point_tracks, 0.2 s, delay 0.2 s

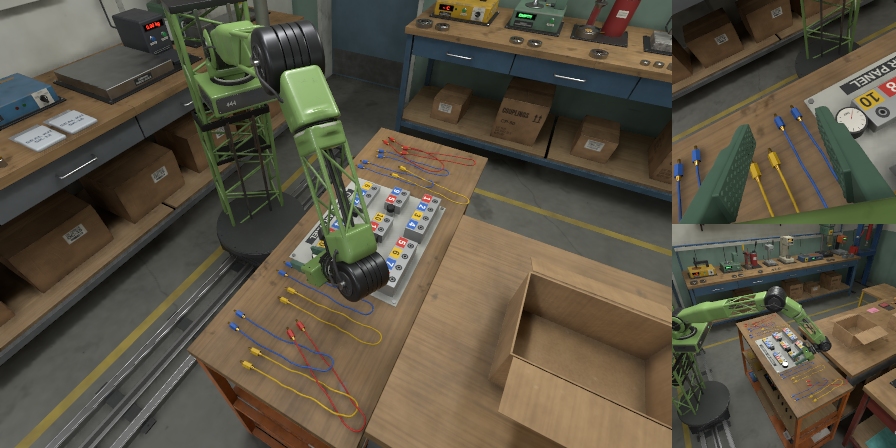R -85 87 936, -57 -8 82, 73 -50 46, 57. Base. Camera 883, 0 -68 -73
0: (327.9, 263.9, 0.838)
1: (291.2, 264.1, 0.919)
2: (313.9, 248.3, 0.954)
base: (0.000, 0.000, 0.000)

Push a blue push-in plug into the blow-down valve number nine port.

0: (321.8, 271.0, 0.912)
1: (292.5, 268.0, 0.999)
2: (305.1, 259.0, 1.021)
